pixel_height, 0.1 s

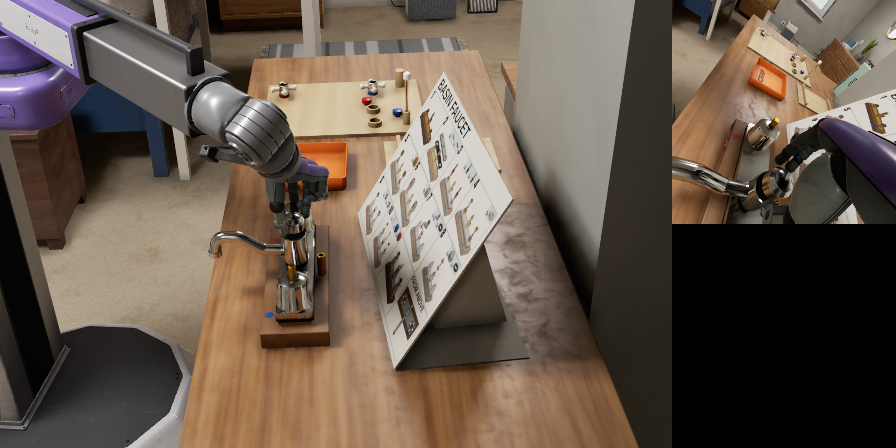R -93 692 1129, 0 100 0, 37 0 93, 41, tips 15 19 121, 24 75 123, 7 76 123, -8 31 78, -18 32 70. Camera 824, -2 53 85, 100 4 0

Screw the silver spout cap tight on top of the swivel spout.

R292218131500500500492t500503500i500496500m500497500r500500499l500500501
